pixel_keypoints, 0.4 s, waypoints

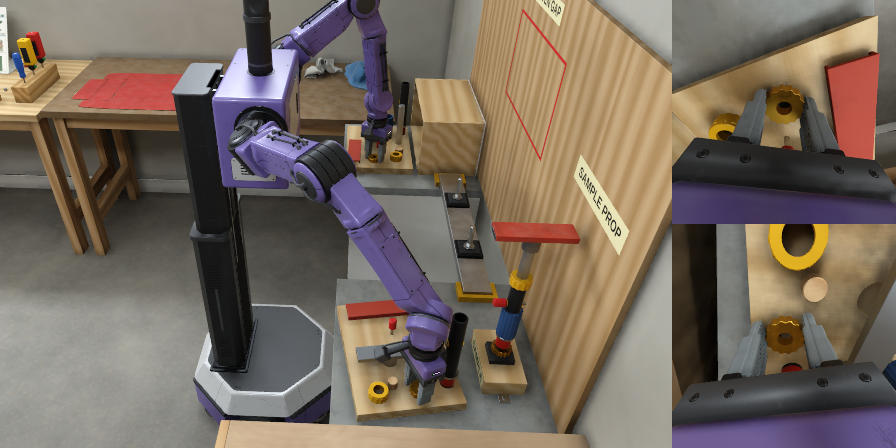R 171 344 1156, -2 80 60, -39 -56 73, 42. L 135 -235 1922, -2 80 60, -85 -33 42, 40. Base. Camera 1808, 1 -80 -60

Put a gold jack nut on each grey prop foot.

R570593512571667515559641508 L564332441553379443567386444 B500500500
